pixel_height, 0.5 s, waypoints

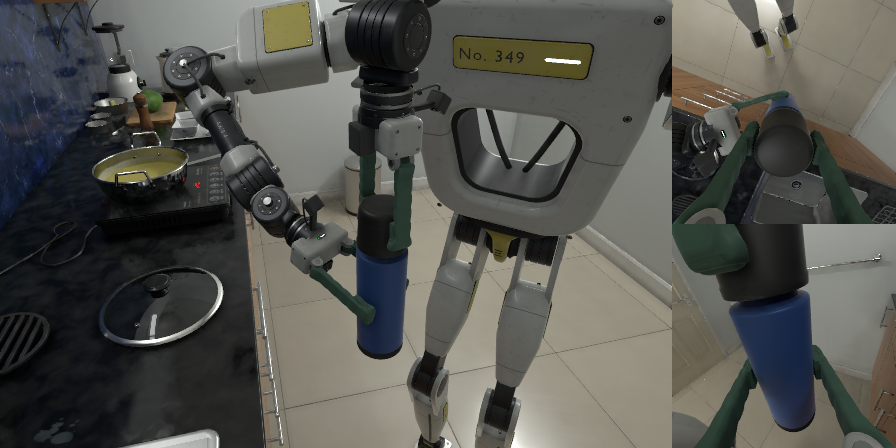R 59 461 534, 71 26 -65, -67 0 -74, 71. L 56 329 537, 0 100 0, 43 0 -90, 72. Camera 640, -2 52 85, 100 3 0

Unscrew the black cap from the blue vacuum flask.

R382296179500500500491 L382223311500498500518
